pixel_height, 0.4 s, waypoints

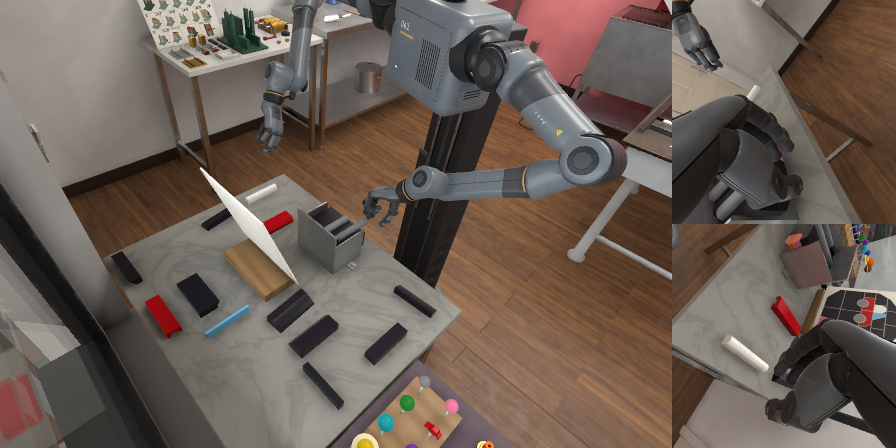R -203 695 1090, -57 82 -7, 44 23 -87, 27, tips 17 25 123, 26 69 125, 6 69 125, -13 40 67. L 167 762 829, -21 97 -13, 69 5 -73, 27, tips 17 -25 123, 25 -69 125, 6 -68 124, -13 -40 67. Base. Camera 854, 4 69 72, 100 -6 0

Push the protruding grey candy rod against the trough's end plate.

R261143158500500500501t500500500i500500500m500500500r500500499 L373221092500500499501t500500500i500500500m500500500r500500500 B500500499
